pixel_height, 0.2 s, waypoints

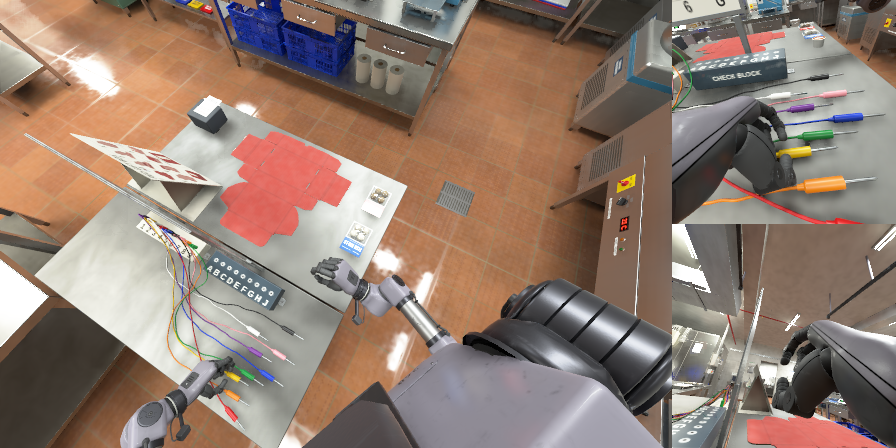R -69 686 106, -93 28 24, -16 -89 42, 8, tips 15 30 108, 22 63 109, 5 43 74, -11 40 66, -27 38 60. L -343 848 -192, 41 90 -15, -21 -6 -98, 9, tips 16 -29 109, 22 -63 109, 5 -43 74, -11 -40 66, -27 -37 60. Base. Head -34 69. Camera 860, 0 93 36, 100 0 0

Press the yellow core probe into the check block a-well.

R312272175500500500501t500500500i500500500m500500500r500501500l500501499 L231374002500500500501t500500500i500500500m500500500r500500500l500500500 B500500500
